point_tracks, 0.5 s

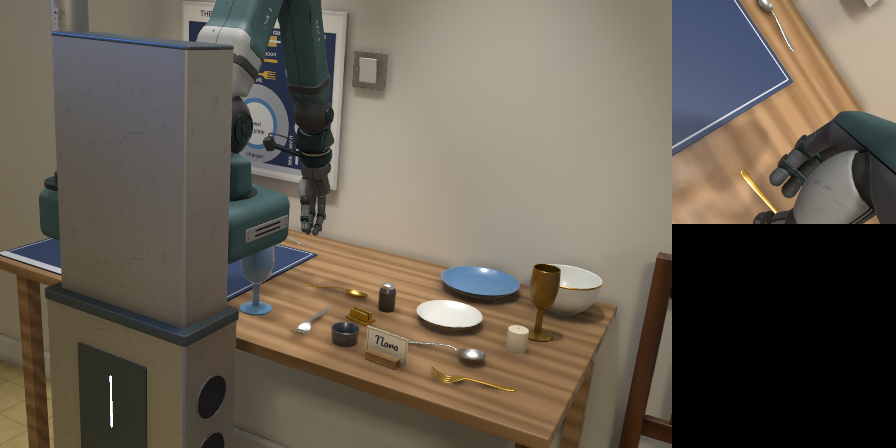R -57 6 1495, -13 99 -11, 25 14 96, 25, tips 15 27 125, 21 67 125, 4 67 125. Base. Camera 583, 6 -95 -29
0: (315.1, 168.5, 1.508)
1: (304.0, 224.2, 1.474)
2: (310.4, 227.1, 1.517)
3: (0.015, 0.027, 0.125)
4: (0.021, 0.067, 0.125)
5: (0.004, 0.067, 0.125)
base: (0.000, 0.000, 0.000)

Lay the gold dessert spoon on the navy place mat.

0: (376.1, 202.7, 1.495)
1: (354.5, 257.8, 1.478)
2: (366.6, 260.3, 1.514)
5: (0.004, 0.067, 0.126)
